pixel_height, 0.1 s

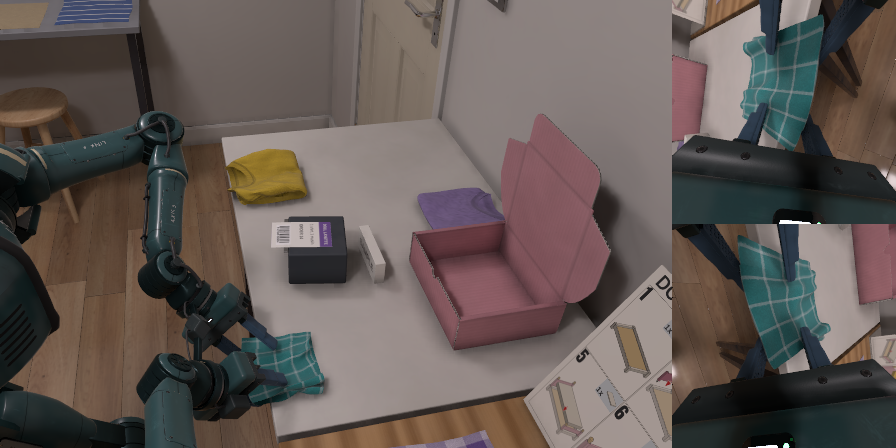R -83 823 627, 57 67 47, 69 -71 17, 46. L -104 828 709, 72 67 -17, -69 70 -17, 46. Base. Camera 830, 2 61 79, 100 -3 0

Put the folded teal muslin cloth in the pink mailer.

R264388009500500500493 L256350006500500500492 B500500500
